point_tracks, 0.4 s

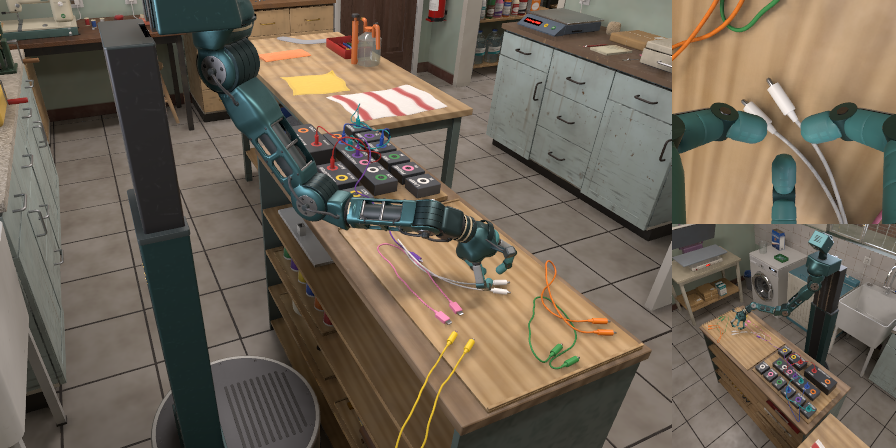R 358 122 1256, 44 72 54, -89 44 14, 28, tips 0 -22 137, 19 11 137, -19 11 136. Base. Camera 1717, 1 -84 -54
0: (474.7, 239.3, 1.192)
1: (500.1, 271.7, 1.252)
2: (480.8, 280.6, 1.259)
3: (0.000, -0.022, 0.137)
4: (0.019, 0.011, 0.137)
5: (-0.019, 0.011, 0.136)
base: (0.000, 0.000, 0.000)

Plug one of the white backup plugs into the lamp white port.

0: (480.5, 250.6, 1.209)
1: (504.9, 281.6, 1.271)
2: (485.9, 290.3, 1.277)
4: (0.019, 0.012, 0.136)
5: (-0.018, 0.011, 0.136)
